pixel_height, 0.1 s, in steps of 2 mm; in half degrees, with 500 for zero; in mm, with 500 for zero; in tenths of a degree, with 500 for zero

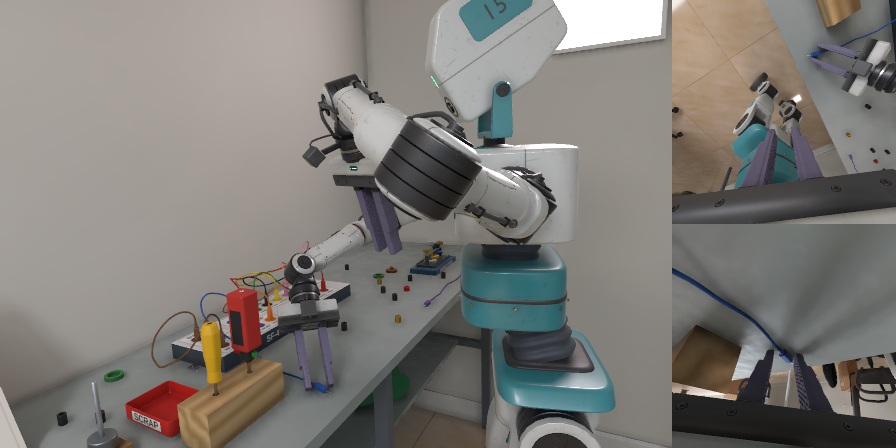R -61 457 840, 15 70 -69, 98 0 21, 33. L 80 175 783, 24 95 18, -62 0 79, 24. Base. Camera 1324, -1 17 99, 100 6 0

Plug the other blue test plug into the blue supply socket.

R318381433501500500467 L386243575 B500500500
